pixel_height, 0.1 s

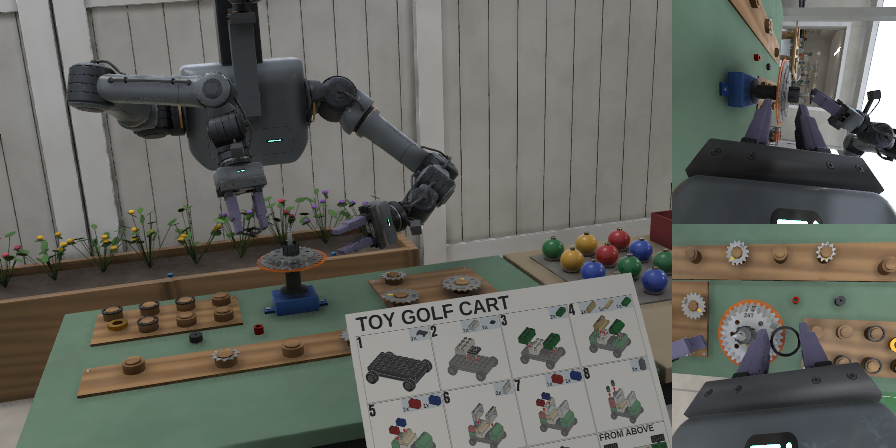R -196 396 1392, 20 88 -43, -91 0 -41, 42. L -15 460 1459, -82 16 -55, -22 -98 4, 35. Base. Camera 581, -2 28 96, 100 6 0

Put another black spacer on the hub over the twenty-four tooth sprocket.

R266216200500497500490 L362244109495509473540 B500500500
